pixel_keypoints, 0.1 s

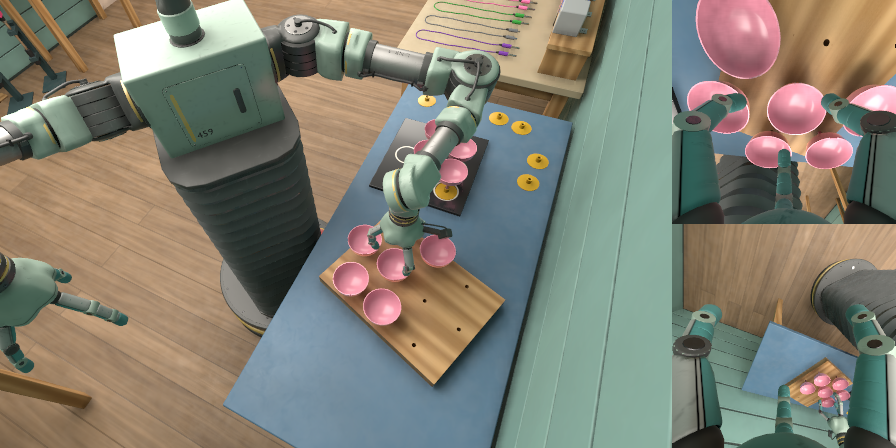R -418 149 616, 8 54 84, 53 -74 42, 142, tips 0 -82 147, 71 41 147, -71 41 147. L 148 62 920, 8 53 84, 21 82 -54, 94, tips 0 55 146, 48 -28 147, -47 -27 147. Base. Camera 952, -8 -54 -84

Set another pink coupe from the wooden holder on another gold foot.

L555540460561615460545544468t500500500i500500500m499500500 B500500500
